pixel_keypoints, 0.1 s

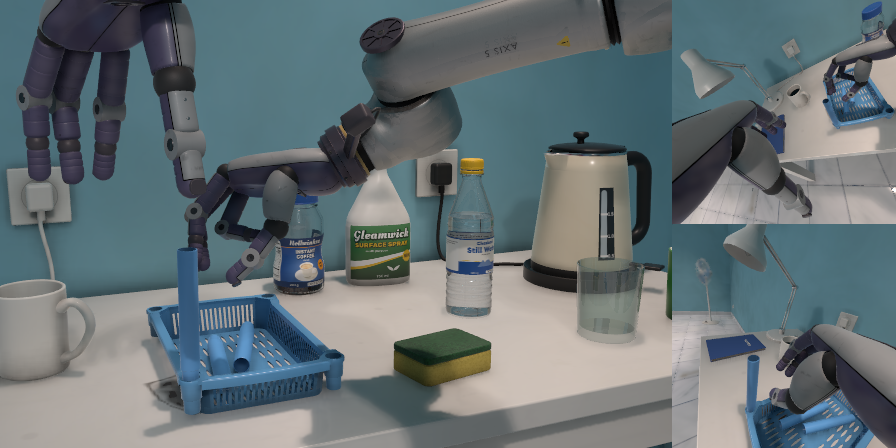R -116 37 709, -42 89 -18, -87 -34 36, 28, tips 17 29 137, 24 73 138, 5 73 138, -11 31 88. L -132 -37 471, 1 98 18, 72 12 -68, 106, tips 17 12 136, 28 -115 137, 5 -116 138, -18 -116 134. Camera 310, -1 -98 -18

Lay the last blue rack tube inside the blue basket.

R439389504402552482361527493t500500500i500500500m500499500r500500500 L287136500
